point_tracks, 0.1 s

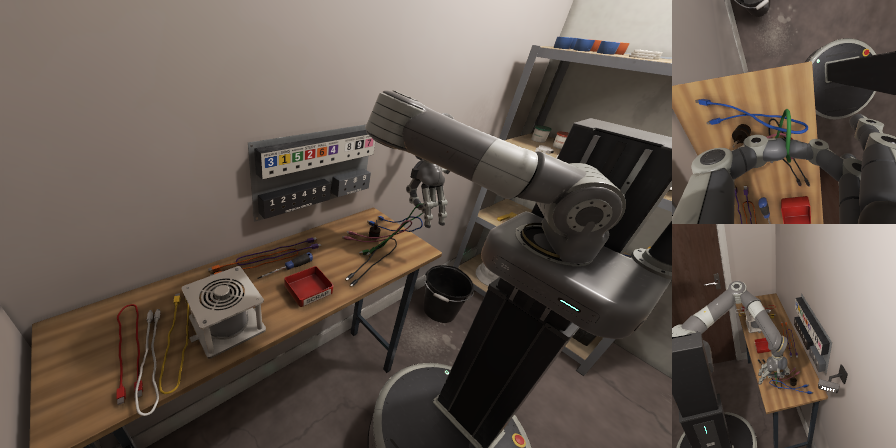R 293 -58 1147, -11 85 51, 41 51 -76, 0, tips 0 -8 155, 30 94 177, 0 13 157, -30 94 176. Base. Camera 1562, 7 -83 -55
0: (425.7, 175.6, 1.085)
1: (415.6, 205.5, 1.154)
2: (419.0, 208.1, 1.139)
3: (0.000, -0.008, 0.155)
4: (0.030, 0.094, 0.177)
5: (0.000, 0.013, 0.157)
6: (-0.030, 0.094, 0.176)
base: (0.000, 0.000, 0.000)

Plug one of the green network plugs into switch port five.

0: (427.8, 166.2, 1.067)
1: (417.3, 197.2, 1.135)
2: (420.9, 199.8, 1.120)
3: (0.000, 0.010, 0.144)
5: (0.000, -0.016, 0.139)
6: (-0.030, 0.094, 0.177)
